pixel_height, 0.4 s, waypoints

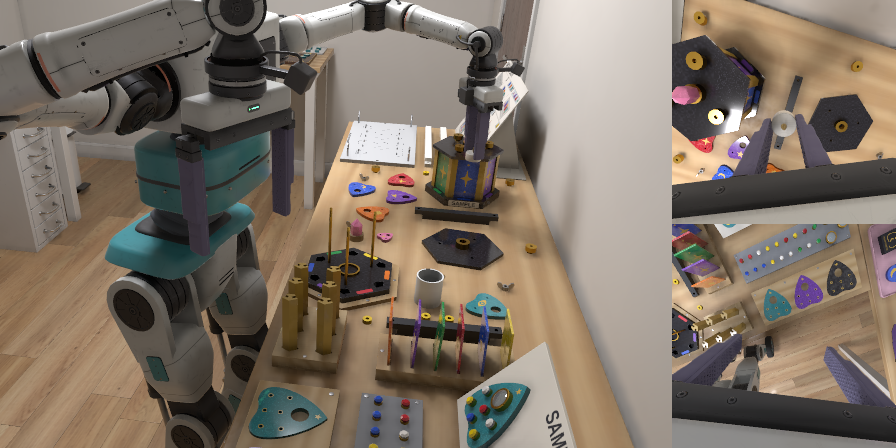R -103 346 664, 0 100 0, -62 0 -79, 128. L 352 500 1372, 5 100 1, 29 0 -96, 36. Base. Camera 683, 2 46 89, 100 -4 0

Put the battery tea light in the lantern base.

R242222337 L434163190500496500497 B500500500
